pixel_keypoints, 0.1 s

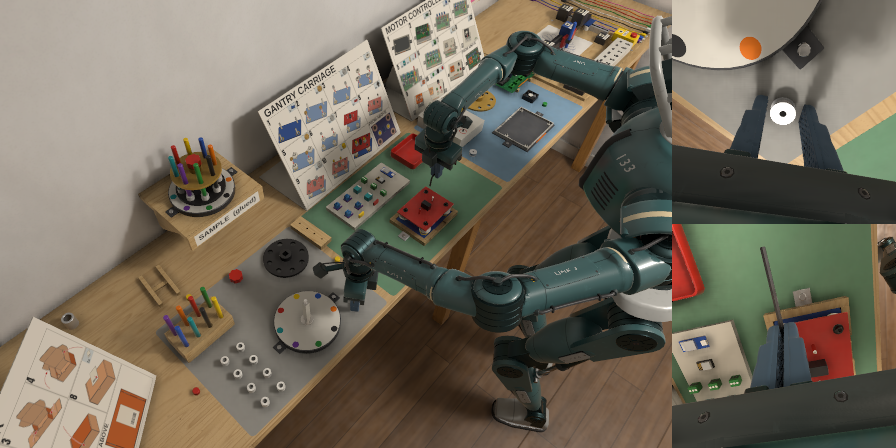R 264 -137 1367, 12 51 85, 73 53 -43, 3. L 48 180 1241, 0 63 78, 17 -77 62, 31. Base. Camera 1946, 0 -62 -78

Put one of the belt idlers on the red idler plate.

R602384499598425498602429500 L521569501520597503517627499 B500500500
